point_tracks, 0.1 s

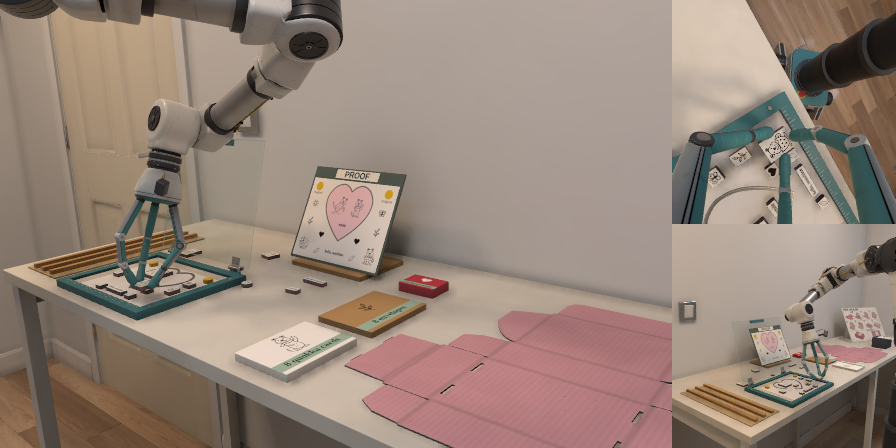R -353 102 1108, -19 98 -3, -97 -18 19, 27, tips 0 -22 199, 12 7 198, -20 13 199. Base. Camera 394, -4 -97 -23
0: (153.1, 214.0, 1.111)
1: (151.9, 281.5, 1.104)
2: (128.5, 276.5, 1.112)
3: (0.000, -0.022, 0.199)
4: (0.012, 0.007, 0.198)
5: (-0.020, 0.013, 0.199)
base: (0.000, 0.000, 0.000)

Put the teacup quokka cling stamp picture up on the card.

0: (153.7, 214.8, 1.111)
1: (149.0, 281.6, 1.105)
2: (132.6, 278.1, 1.111)
3: (0.000, -0.017, 0.198)
4: (0.014, 0.008, 0.198)
5: (-0.015, 0.006, 0.197)
